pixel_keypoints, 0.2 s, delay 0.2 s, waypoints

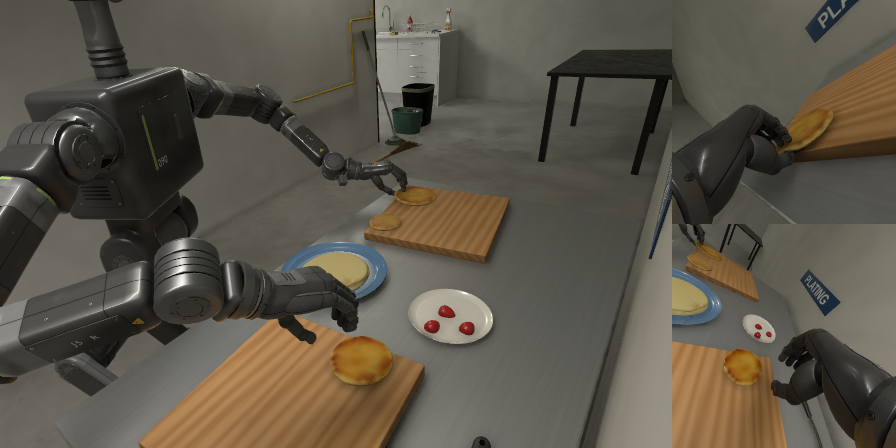R -18 145 592, 32 75 57, 80 -54 26, 32, tips 15 23 124, 21 71 125, 4 71 125, -13 70 122, -28 73 109. L 199 -107 1309, 68 65 34, -73 59 34, 13, tips 15 -33 124, 21 -60 126, 4 -62 126, -12 -59 121, -28 -60 109. Base. Camera 579, -8 -88 -47

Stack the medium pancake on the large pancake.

R454563500473664501500634499t500500500i500500500m500500500r500500500l500500500 L537407499558451498565444500t501497499i500502500m500503499r500507500l501505500 B500500500
